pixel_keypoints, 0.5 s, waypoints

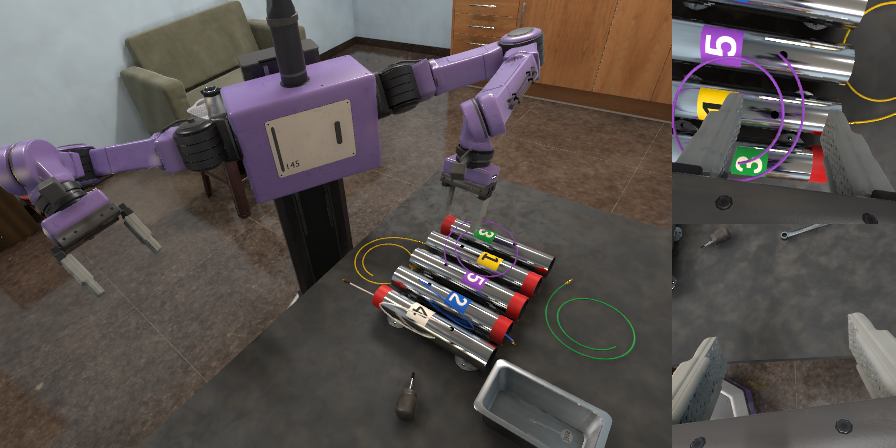R -333 68 648, 66 74 9, -58 59 -56, 94. L 257 -14 847, -5 86 50, -72 -38 58, 62. Base. Camera 737, -13 -75 -65

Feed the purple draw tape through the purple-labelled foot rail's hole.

R237478500 L643406518620475514635491534 B500500500
